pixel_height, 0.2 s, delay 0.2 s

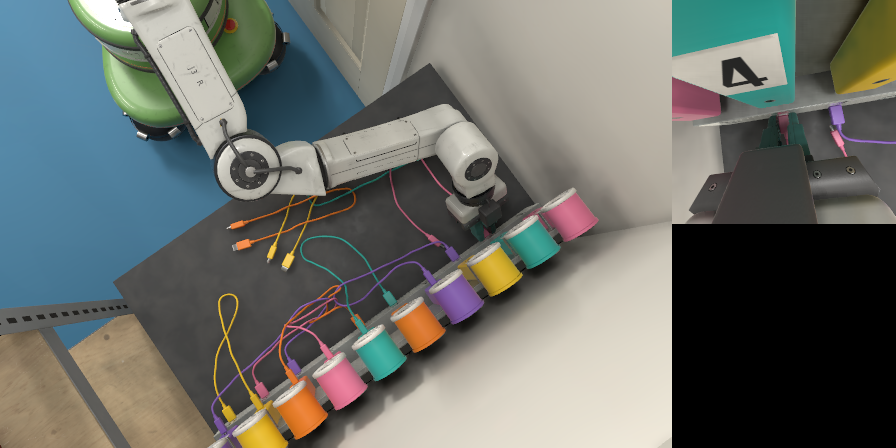R 278 1072 96, 32 84 -44, -82 0 -58, 15. Base. Camera 1124, 0 100 10, 100 0 0

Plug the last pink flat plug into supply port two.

R481226053500500500511 B500500500
